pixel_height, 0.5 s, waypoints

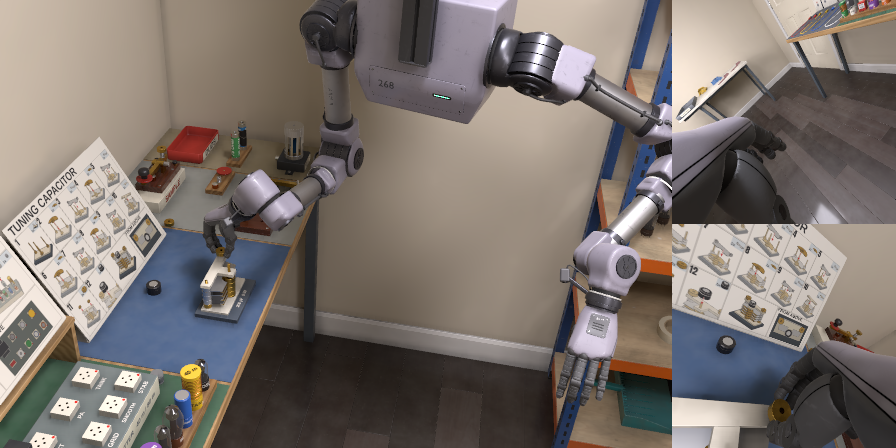R -224 1054 1451, 0 100 -1, -77 1 63, 20, tips 15 29 124, 22 64 125, 5 63 125, -12 43 56, -28 40 51. L 487 1031 1057, 0 100 0, 43 0 90, 96, tips 15 12 123, 26 -105 124, 5 -106 125, -16 -106 122, -40 -102 103. Base. Camera 1158, 2 56 83, 100 -4 0

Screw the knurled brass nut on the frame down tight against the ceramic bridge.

R220249104501514500507t501496500i500505500m500504500r500499500l500499500 L572373126500500500500
